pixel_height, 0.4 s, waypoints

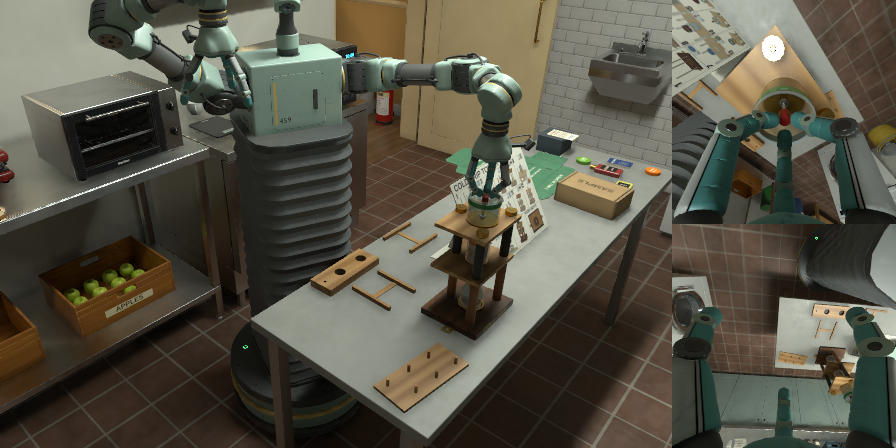R -258 395 1245, 0 100 0, 92 0 38, 142, tips 0 -82 147, 71 41 147, -71 41 147. L 360 633 1230, 1 100 0, 60 0 -80, 15, tips 0 17 145, 13 -7 145, -13 -7 145. Base. Camera 1001, 0 51 86, 100 1 0

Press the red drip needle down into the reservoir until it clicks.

R220093607500500500500 L486188373500500500507t500501501i503498501m497498501 B500499500
